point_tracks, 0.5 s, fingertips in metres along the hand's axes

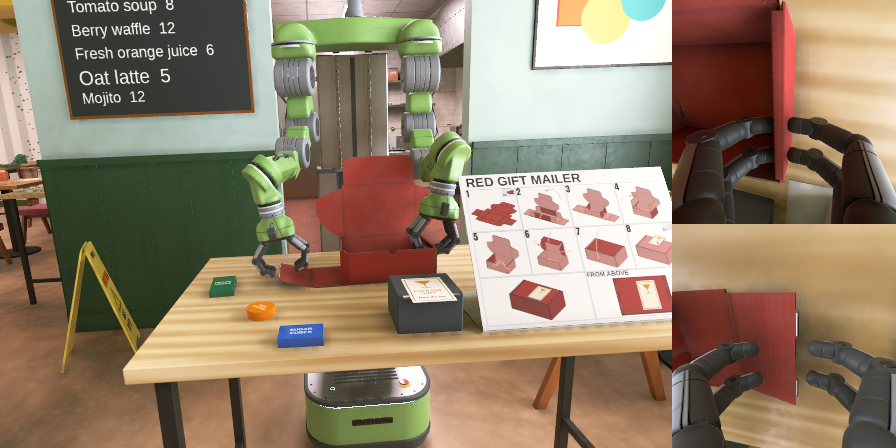R -126 122 1084, 20 95 23, -98 21 -4, 47, tips 18 -32 131, 18 32 131, -18 31 131, -18 -31 131. L 234 72 1074, -15 97 20, 99 13 11, 9, tips 18 10 131, 18 -16 131, -18 -13 131, -18 11 131. Base. Camera 368, -4 -98 -22
0: (274.0, 226.1, 1.057)
1: (298.0, 268.5, 1.086)
2: (271.8, 274.3, 1.083)
3 thumb: (0.018, -0.032, 0.131)
4 index: (0.018, 0.032, 0.131)
5 middle: (-0.018, 0.031, 0.131)
6 ring: (-0.018, -0.031, 0.131)
10: (438.3, 204.8, 1.050)
11: (434.4, 252.5, 1.075)
12: (423.1, 251.1, 1.072)
13 thumb: (0.018, 0.010, 0.131)
14 index: (0.018, -0.016, 0.131)
15 middle: (-0.018, -0.013, 0.131)
16 ring: (-0.018, 0.011, 0.131)
base: (0.000, 0.000, 0.000)

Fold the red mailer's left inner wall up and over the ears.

0: (273.9, 226.1, 1.057)
1: (298.0, 268.6, 1.086)
2: (271.8, 274.4, 1.083)
4 index: (0.018, 0.031, 0.131)
6 ring: (-0.018, -0.032, 0.130)
10: (438.1, 208.8, 1.051)
11: (432.5, 256.1, 1.077)
12: (424.8, 255.1, 1.074)
13 thumb: (0.018, -0.001, 0.121)
14 index: (0.018, 0.006, 0.117)
15 middle: (-0.018, 0.011, 0.115)
16 ring: (-0.018, -0.009, 0.116)
